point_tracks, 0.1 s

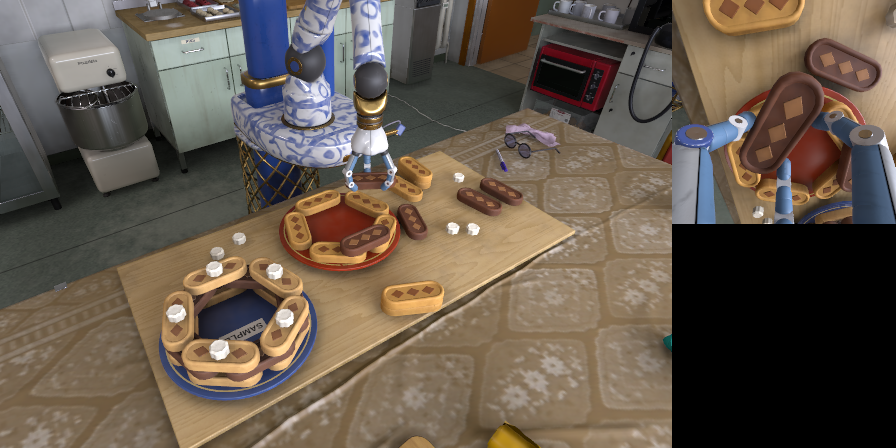R 81 -107 1088, 3 80 60, 2 60 -80, 67, tips 0 -43 146, 35 20 146, -36 20 146. Base. Camera 706, -1 -78 -62
0: (368.4, 135.7, 1.016)
1: (366.2, 171.3, 1.123)
2: (369.0, 189.5, 1.053)
3: (0.000, -0.043, 0.146)
4: (0.035, 0.020, 0.146)
5: (-0.036, 0.020, 0.146)
base: (0.000, 0.000, 0.000)

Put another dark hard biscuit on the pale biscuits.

0: (347.3, 134.3, 1.025)
1: (347.5, 171.0, 1.126)
2: (347.2, 186.0, 1.068)
3: (0.000, -0.036, 0.145)
4: (0.030, 0.015, 0.145)
5: (-0.030, 0.015, 0.145)
